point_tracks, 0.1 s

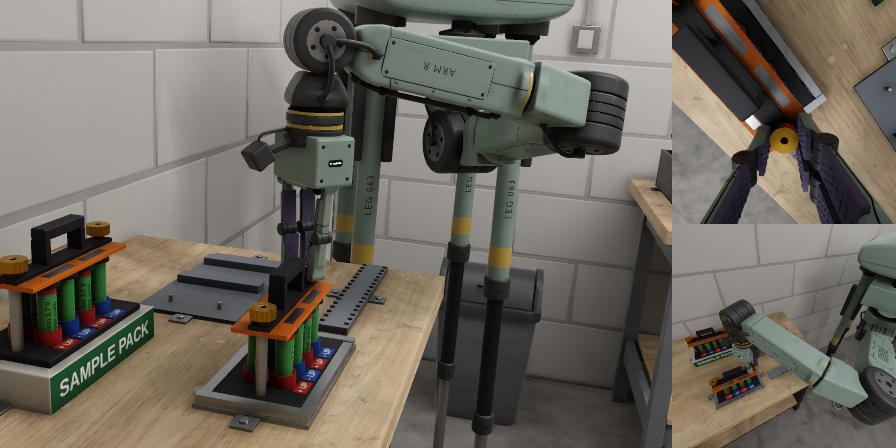R -33 42 840, -6 97 25, -59 -24 77, 23. Base. Camera 1165, 6 -97 -25
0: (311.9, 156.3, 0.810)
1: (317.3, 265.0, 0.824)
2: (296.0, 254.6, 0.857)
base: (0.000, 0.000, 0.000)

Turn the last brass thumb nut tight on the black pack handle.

0: (311.5, 156.2, 0.810)
1: (307.7, 264.2, 0.824)
2: (304.4, 255.2, 0.857)
